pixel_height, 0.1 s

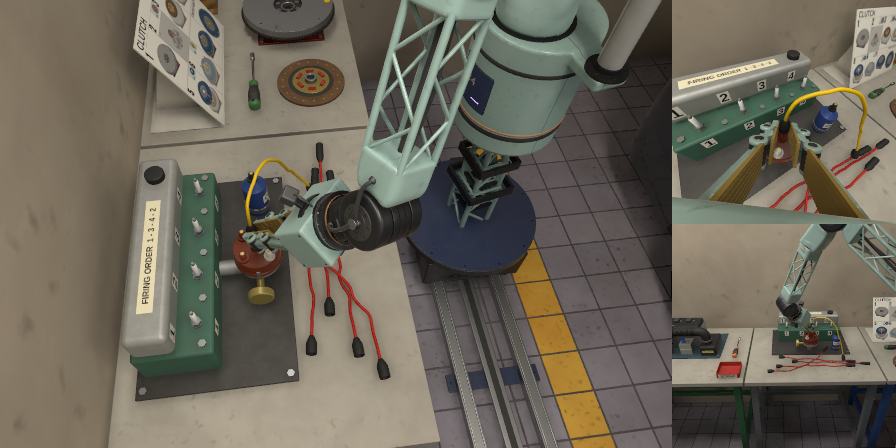R -142 820 511, -60 71 36, 51 0 86, 20. Base. Camera 991, 0 84 54, 100 0 0

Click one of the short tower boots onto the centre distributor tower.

R260232172500500500480 B500500500
